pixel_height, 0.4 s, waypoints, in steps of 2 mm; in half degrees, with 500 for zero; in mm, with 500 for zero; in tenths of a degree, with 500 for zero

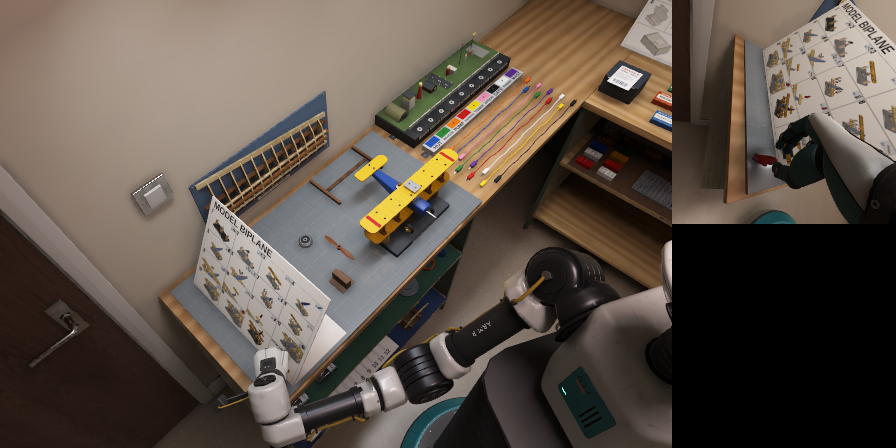R -202 1136 344, 1 100 0, -22 0 97, 19, tips 15 30 124, 24 64 125, 6 64 125, -10 41 66, -21 39 60. Base. Camera 2071, -3 82 57, 100 4 0

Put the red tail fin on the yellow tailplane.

R272379450500500500501t500500500i500500500m500499500r500500500l500500500 B500500500
